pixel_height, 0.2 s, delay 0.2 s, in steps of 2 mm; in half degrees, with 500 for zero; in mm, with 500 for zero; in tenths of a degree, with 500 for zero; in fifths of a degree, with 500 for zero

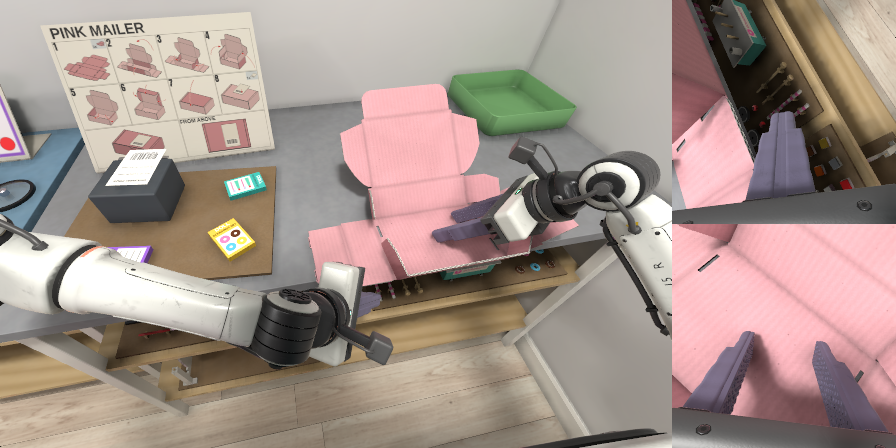R 221 439 383, -43 80 43, 70 -1 71, 59. L 65 498 257, 45 74 50, -17 62 -76, 0. Base. Head -9 49. Camera 1258, 0 75 66, 100 0 0

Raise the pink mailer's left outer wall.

R446229404498499499501 L369279407500498500501 B500500500
